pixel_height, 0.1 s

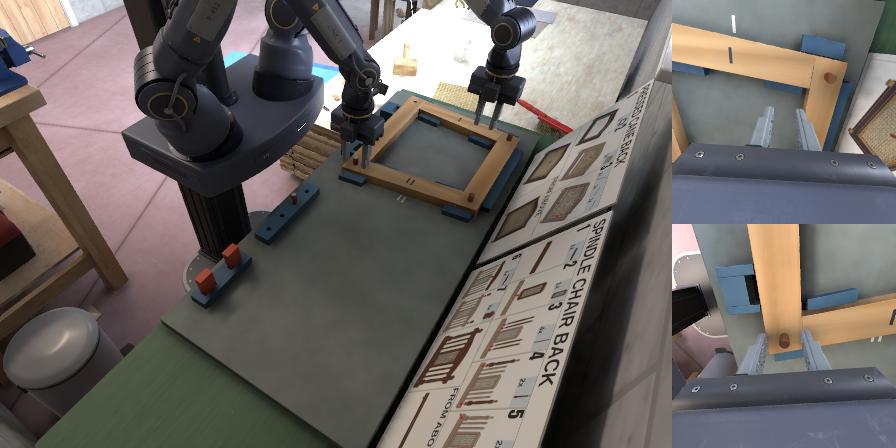R 45 657 807, 0 100 0, 84 0 -55, 42. L 359 616 896, 0 100 0, 84 0 -55, 26. Base. Camera 719, 0 74 67, 100 0 0

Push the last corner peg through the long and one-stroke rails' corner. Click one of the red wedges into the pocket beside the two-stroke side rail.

R355155071500501500500 L482122103500500500500 B500500500
